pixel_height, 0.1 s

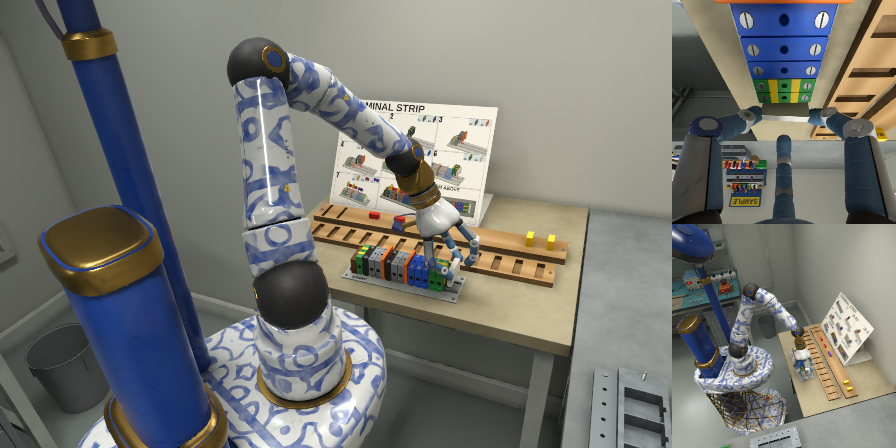R 199 605 817, 41 89 -20, 79 -23 57, 42, tips 0 -34 147, 28 21 146, -15 9 142. Base. Camera 675, -5 51 86, 100 9 0

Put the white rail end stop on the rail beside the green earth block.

R459262070500500500485t500512497i490483495m500500500 B500500500
